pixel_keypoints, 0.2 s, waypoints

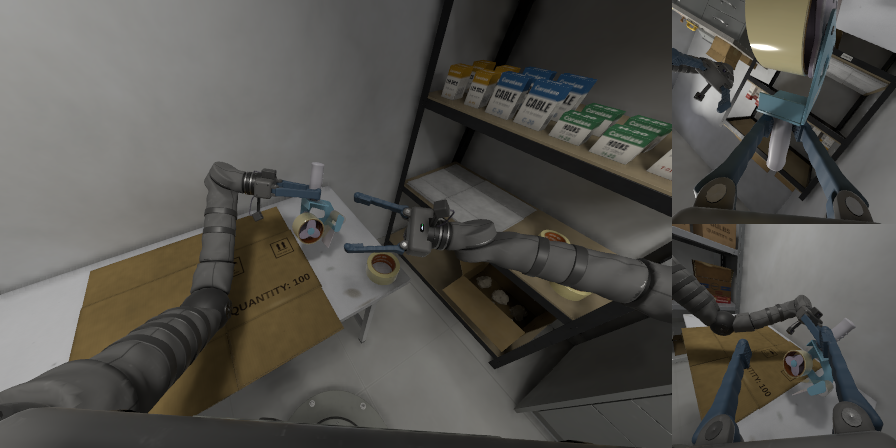R 43 -4 505, -98 -15 16, 20 -92 34, 108. L -59 -91 648, 98 11 15, -9 -40 91, 22. Camera 677, 0 -69 -72

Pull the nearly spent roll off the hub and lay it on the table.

R557502526500529535510456520 L437442488480447472480447500
